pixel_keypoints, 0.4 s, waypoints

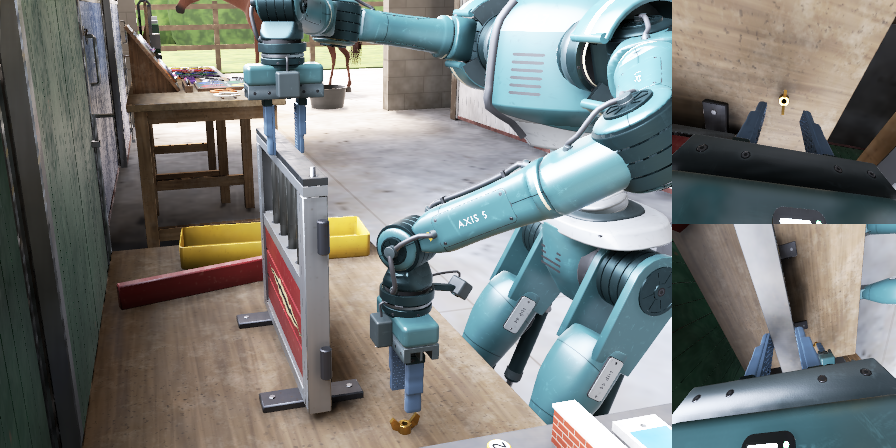R -76 -118 1037, 1 95 31, 97 -9 24, 32. L 92 223 915, 1 95 30, 25 28 -93, 48. Base. Camera 552, -1 -95 -30

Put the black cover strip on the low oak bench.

R445224489441348493455347486 L569624500 B500500500
